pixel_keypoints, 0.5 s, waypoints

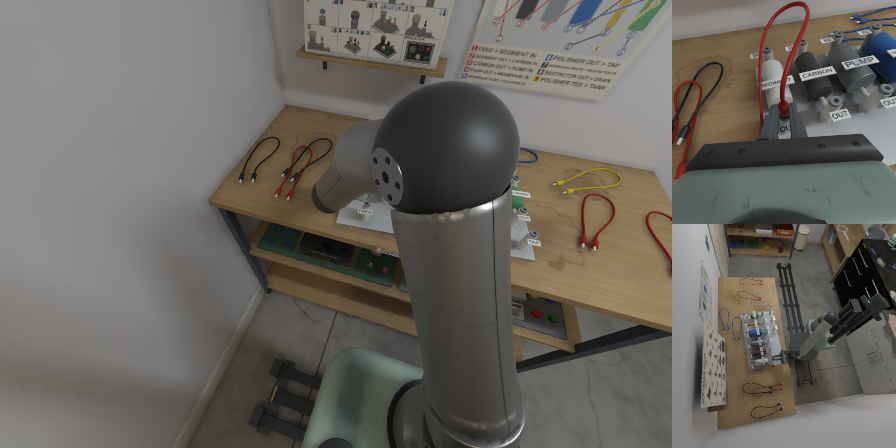R 64 -126 746, 35 -30 89, 91 32 -25, 14. Base. Camera 1422, 0 -59 -80

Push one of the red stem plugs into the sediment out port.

R508442499514429502529436498
